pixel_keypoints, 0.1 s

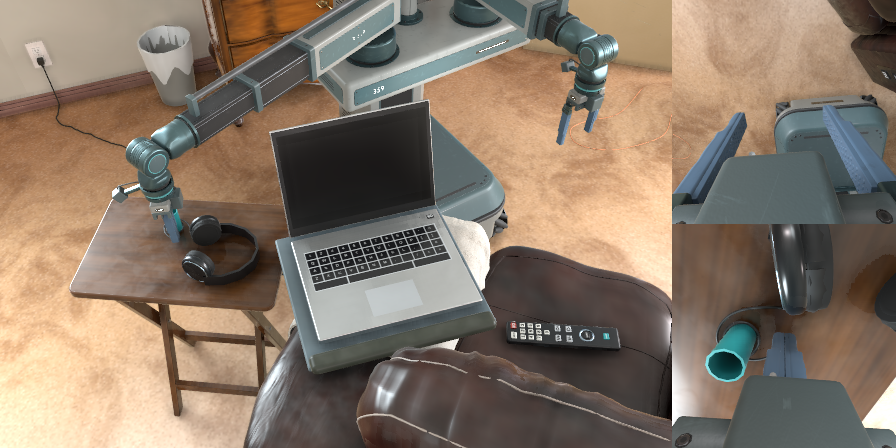R -365 27 1485, 5 67 74, 10 73 -68, 0. L 602 -229 1652, 5 67 74, -88 38 -29, 80. Camera 1734, -5 -67 -74

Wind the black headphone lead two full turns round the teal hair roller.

R324470491339520491337530491 L747306500
